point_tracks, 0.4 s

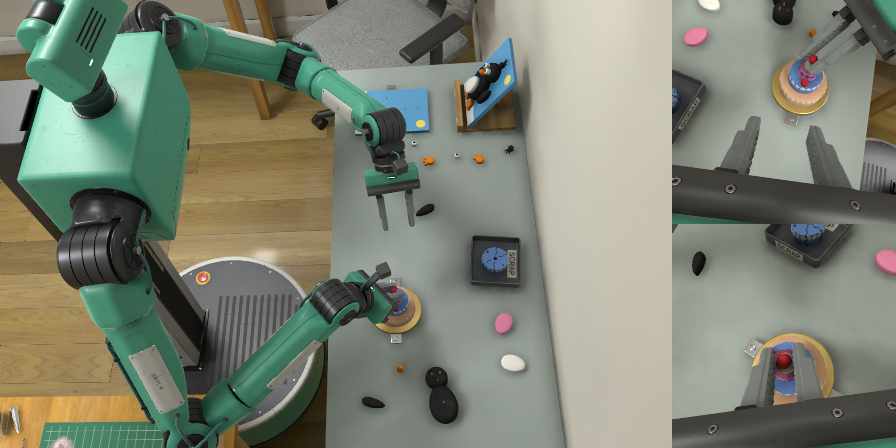R 123 145 1560, 60 -2 80, 63 62 -46, 17. L 133 -4 1573, 16 94 30, -99 16 4, 45. Base. Camera 1521, -11 -50 -86
0: (360.6, 297.0, 1.464)
1: (386.9, 285.3, 1.568)
2: (398.8, 297.0, 1.551)
10: (389.3, 167.4, 1.536)
11: (382.2, 223.7, 1.574)
12: (412.3, 218.8, 1.571)
base: (0.000, 0.000, 0.000)

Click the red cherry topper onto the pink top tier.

0: (361.4, 299.4, 1.474)
1: (389.8, 290.7, 1.575)
2: (396.1, 296.9, 1.566)
10: (389.6, 167.6, 1.536)
11: (382.6, 223.9, 1.574)
12: (412.7, 219.0, 1.572)
